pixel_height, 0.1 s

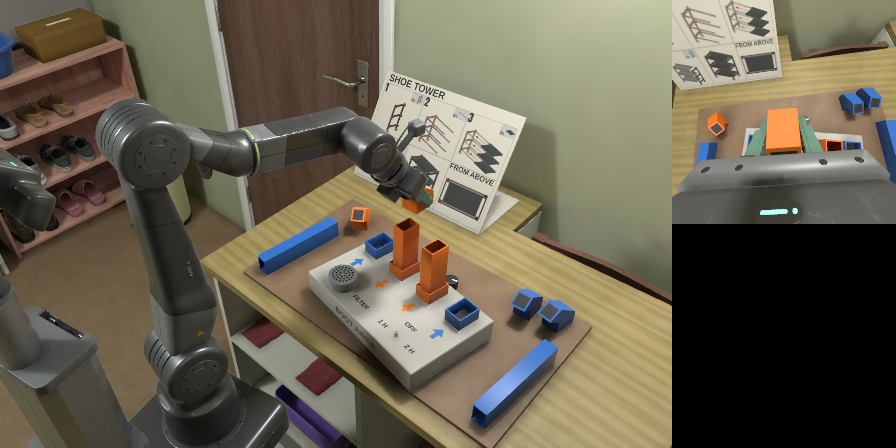R 131 703 958, 45 79 42, 68 -1 -73, 37. Base. Camera 956, -3 62 78, 100 5 0

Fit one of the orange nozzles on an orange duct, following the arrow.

R407205241500514501463 B500500500
